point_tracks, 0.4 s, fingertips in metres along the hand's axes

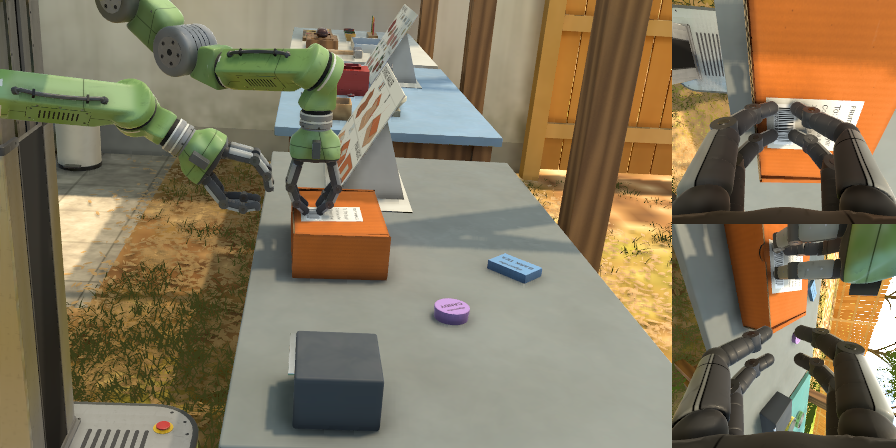R -131 -56 1327, 80 53 27, 59 -77 -25, 24, tips 19 -20 146, 18 20 147, -18 20 146, -18 -20 147. L -44 -37 1449, -5 93 36, 100 2 9, 13, tips 19 14 146, 18 -14 147, -18 -15 146, -18 13 146. Base. Camera 1384, 6 -93 -36
0: (200.0, 151.7, 1.295)
1: (252.0, 200.3, 1.332)
2: (266.3, 180.6, 1.321)
3 thumb: (0.019, -0.020, 0.146)
4 index: (0.018, 0.020, 0.147)
5 middle: (-0.018, 0.020, 0.146)
6 ring: (-0.018, -0.020, 0.147)
10: (314.2, 141.8, 1.406)
11: (320.2, 203.8, 1.450)
12: (303.0, 203.4, 1.447)
13 thumb: (0.019, 0.014, 0.146)
14 index: (0.018, -0.014, 0.147)
15 middle: (-0.018, -0.015, 0.146)
16 ring: (-0.018, 0.013, 0.146)
base: (0.000, 0.000, 0.000)

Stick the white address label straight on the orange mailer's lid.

0: (201.0, 152.3, 1.295)
1: (252.9, 200.9, 1.332)
2: (267.2, 181.3, 1.321)
10: (325.5, 137.7, 1.404)
11: (330.7, 199.8, 1.449)
12: (313.5, 199.3, 1.446)
13 thumb: (0.018, 0.014, 0.147)
16 ring: (-0.018, 0.014, 0.147)
